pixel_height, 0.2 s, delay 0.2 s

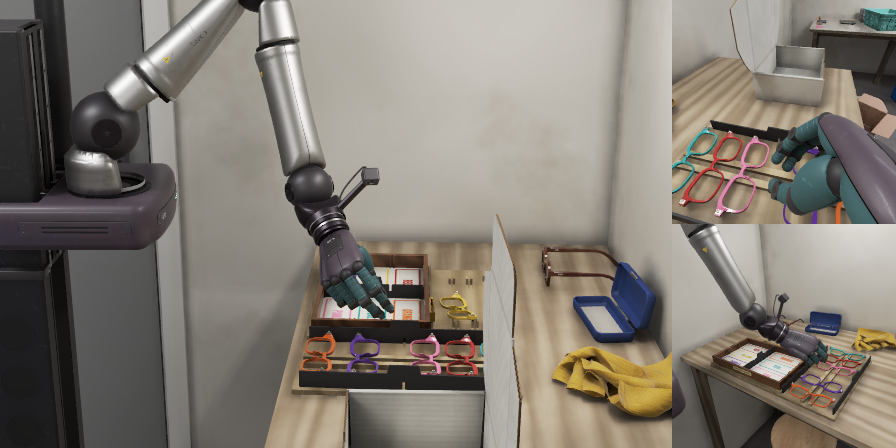R 70 633 1538, 58 80 -14, -14 -8 -99, 15, tips 15 32 124, 24 61 125, 6 61 126, -10 41 65, -22 40 59. Base. Camera 731, 0 31 95, 100 1 0

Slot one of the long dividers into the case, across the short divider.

R388338083501501498499t500500500i500500500m500500500r500500500l501499501 B500500500
